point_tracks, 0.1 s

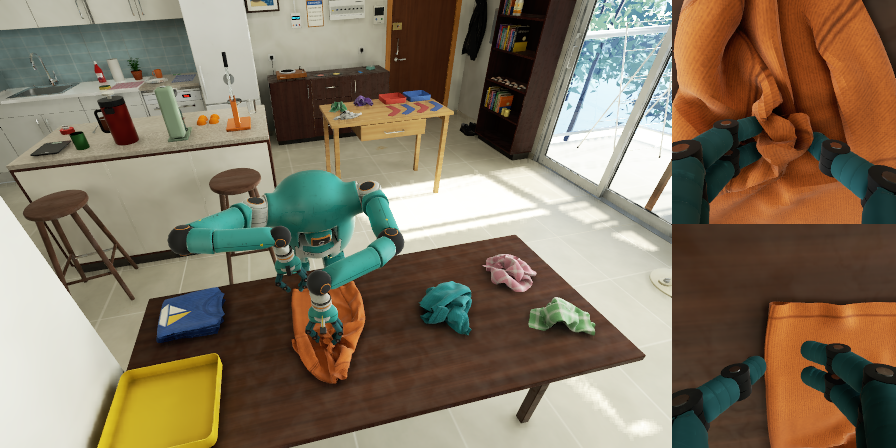R -151 229 1241, 13 80 59, 97 -22 9, 27, tips 0 -23 145, 12 21 147, -12 21 146. L -32 367 1102, 7 85 52, -100 5 4, 33, tips 0 26 145, 12 -24 147, -12 -25 147. Base. Camera 959, -5 -82 -58
0: (286.4, 262.0, 1.171)
1: (287.0, 287.8, 1.239)
2: (299.8, 284.7, 1.243)
3: (0.000, -0.023, 0.145)
4: (0.012, 0.021, 0.147)
5: (-0.012, 0.021, 0.146)
10: (321.7, 310.4, 1.039)
11: (316.7, 337.5, 1.103)
12: (333.1, 336.9, 1.101)
13: (0.000, 0.026, 0.145)
14: (0.012, -0.024, 0.147)
15: (-0.012, -0.025, 0.147)
base: (0.000, 0.000, 0.000)

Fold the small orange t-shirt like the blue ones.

0: (286.4, 262.0, 1.171)
1: (286.9, 287.8, 1.239)
2: (299.8, 284.7, 1.243)
4: (0.012, 0.022, 0.146)
10: (321.7, 310.5, 1.039)
11: (318.1, 337.5, 1.102)
12: (331.6, 337.0, 1.101)
13: (0.000, 0.021, 0.145)
14: (0.012, -0.018, 0.147)
15: (-0.012, -0.019, 0.147)
